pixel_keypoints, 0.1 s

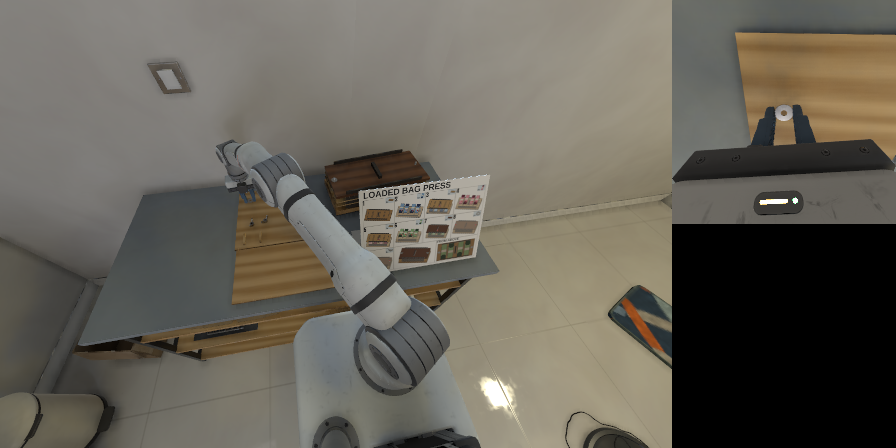R -353 -103 955, 0 60 80, 96 -22 17, 22. Base. Head -10 53. Camera 755, 0 -60 -80

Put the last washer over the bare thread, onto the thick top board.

R401408444407446451416444449 B500500500
